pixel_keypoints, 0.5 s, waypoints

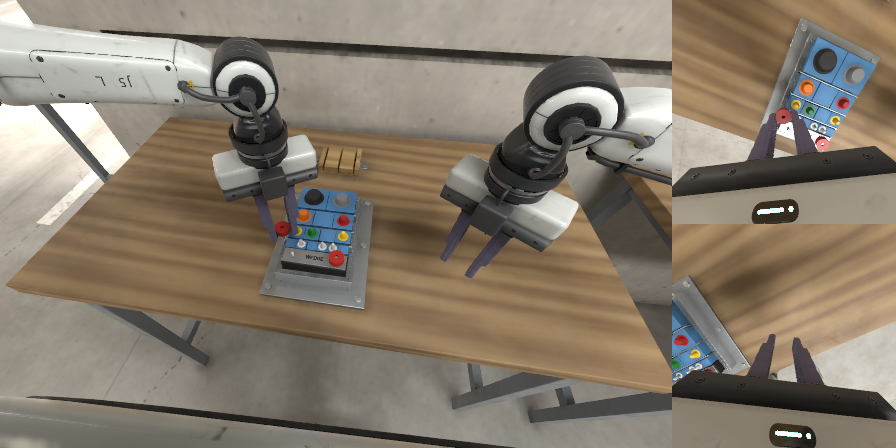R 200 58 437, 0 62 78, 73 53 -43, 32. L -95 10 485, 0 62 78, 93 -29 24, 27. Base. Head 5 52. Camera 491, 0 -62 -78

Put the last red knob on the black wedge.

R656478500608539500638567500 L443457442464524454444538452 B500500500 E498500
